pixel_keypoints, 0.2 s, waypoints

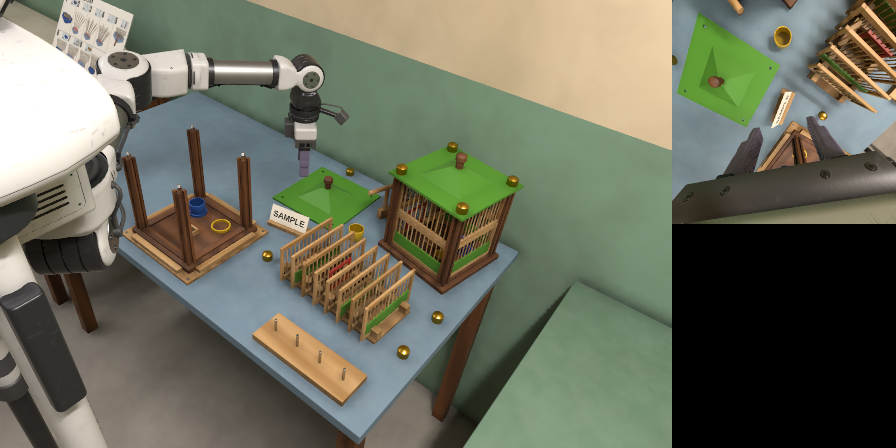R -78 -144 1258, -7 78 62, 10 63 -77, 62. Base. Camera 889, 7 -78 -63

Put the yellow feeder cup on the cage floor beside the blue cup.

R489363516490416515481442516 B500500500
